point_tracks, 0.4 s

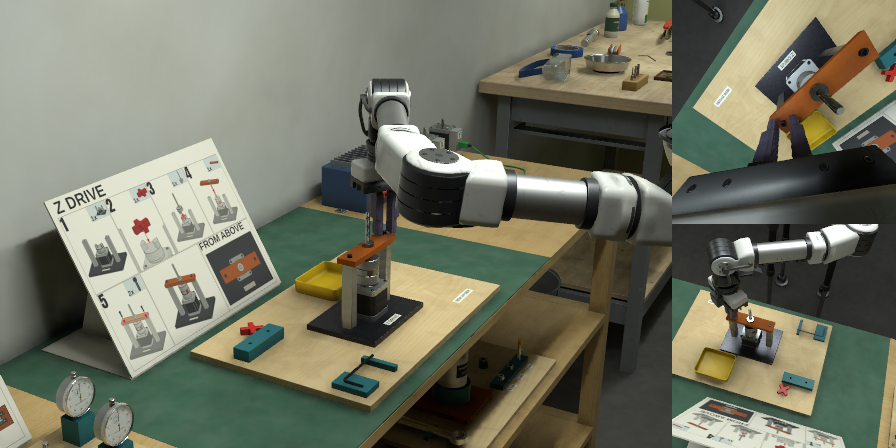R 83 4 1697, -1 93 36, -89 16 -43, 16. Base. Camera 761, 0 -94 -35
0: (385.3, 158.4, 1.654)
1: (392.6, 223.7, 1.704)
2: (374.4, 227.1, 1.689)
base: (0.000, 0.000, 0.000)

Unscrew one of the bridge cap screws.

0: (385.1, 158.3, 1.654)
1: (388.5, 224.4, 1.701)
2: (378.4, 226.3, 1.693)
